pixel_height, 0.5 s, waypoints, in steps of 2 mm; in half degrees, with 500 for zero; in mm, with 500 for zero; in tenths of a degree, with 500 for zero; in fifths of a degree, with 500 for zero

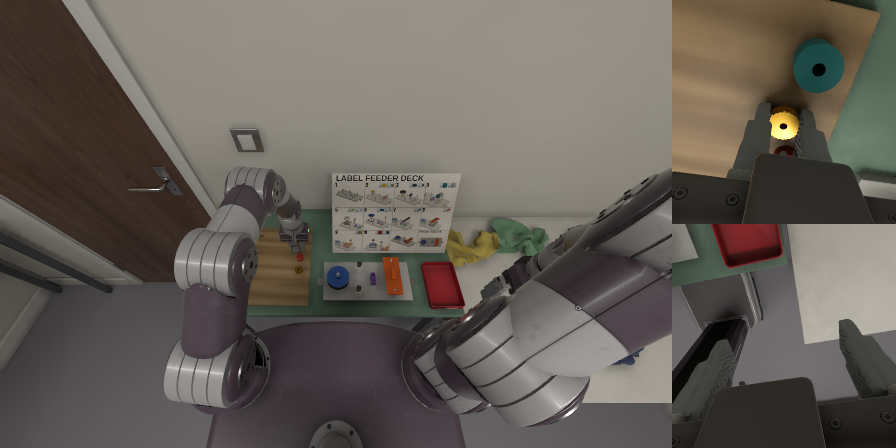R 405 583 202, 0 100 0, 100 0 0, 94. L -142 820 473, 0 100 1, 100 0 0, 24. Base. Head 0 55. Camera 1694, 0 82 57, 100 0 0

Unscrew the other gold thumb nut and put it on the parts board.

R507294555 L297245437499501500515 B500500500 E500500
